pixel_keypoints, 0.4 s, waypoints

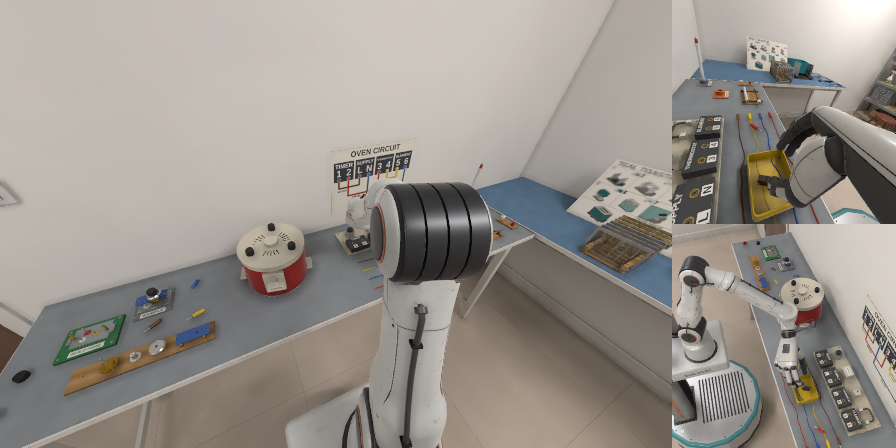R 257 80 843, 20 49 85, 97 4 -25, 50, tips 22 31 177, 34 103 178, 9 102 178, -14 57 94, -31 55 85. Camera 682, 0 -79 -61

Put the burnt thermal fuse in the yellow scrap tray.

R558522397555532426581533385t500489500i500510500m500511500r500500499l500500500
